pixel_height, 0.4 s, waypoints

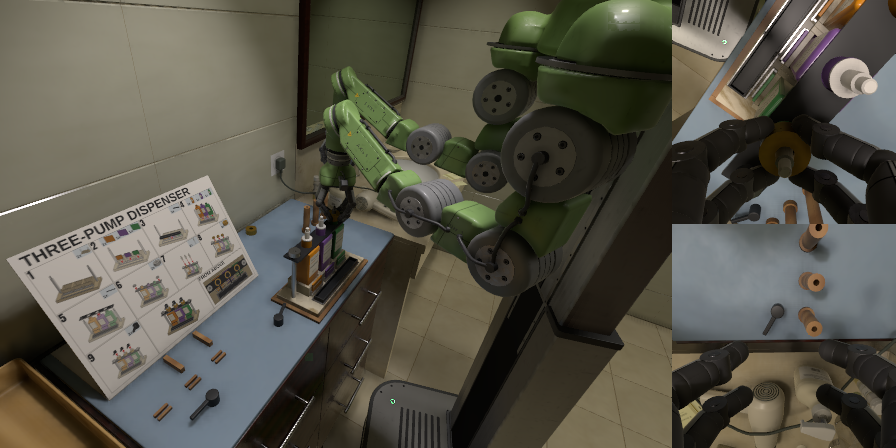R 42 422 1060, 0 100 0, -88 0 47, 49, tips 19 -32 146, 18 33 146, -18 32 146, -18 -32 146. L 31 461 800, 0 100 0, -99 -1 -15, 11, tips 20 12 145, 18 -15 146, -18 -10 144, -18 11 145. Base. Camera 650, 4 52 85, 100 -8 0

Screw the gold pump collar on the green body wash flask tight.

R338163229500500500501t500500500i500500500m500500500r500500500 L333213191499602500489t497484492i502525487m502517491r502481490 B500500500
